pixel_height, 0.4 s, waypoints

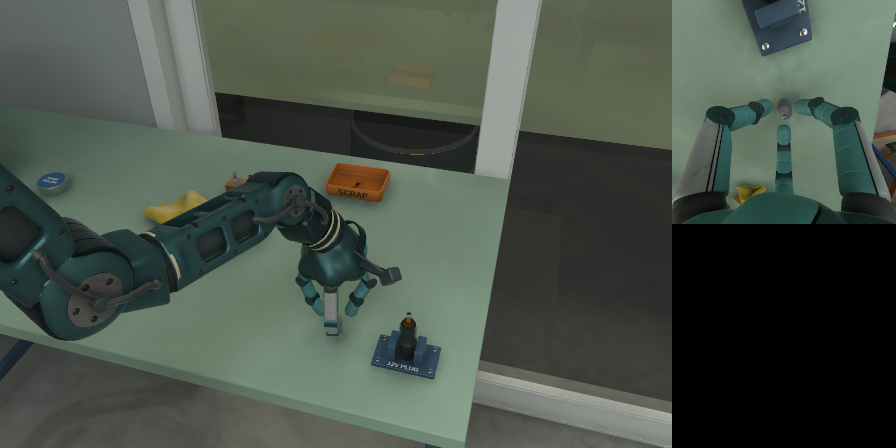R -19 674 634, 0 100 0, -90 0 -43, 31, tips 0 -24 153, 21 12 153, -21 12 152. Base. Camera 708, -2 62 78, 100 3 0

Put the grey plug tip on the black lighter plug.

R335318022500500500499i500500500m500500500 B500500500
